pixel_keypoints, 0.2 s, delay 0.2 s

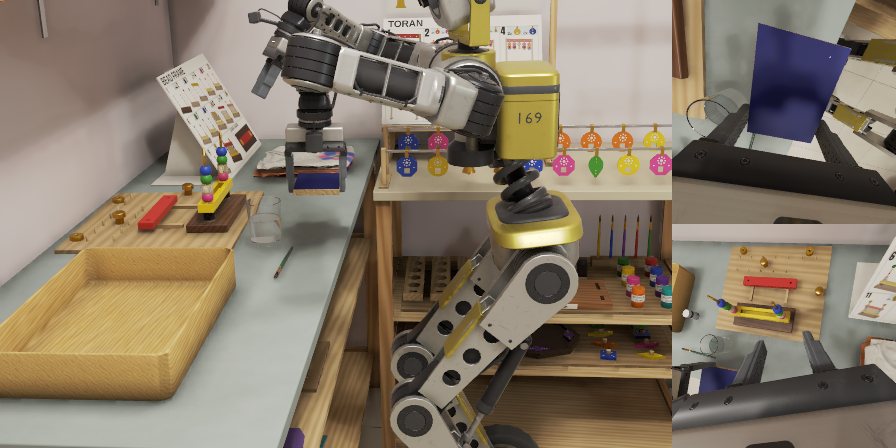R -164 -289 2008, -48 88 8, -27 -23 93, 51. L -37 -76 1821, 2 95 32, 100 -1 -5, 89. Base. Camera 591, -4 -95 -31

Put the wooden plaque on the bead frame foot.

R432215473419294466407295461 L475324483490421485441405489 B500500500
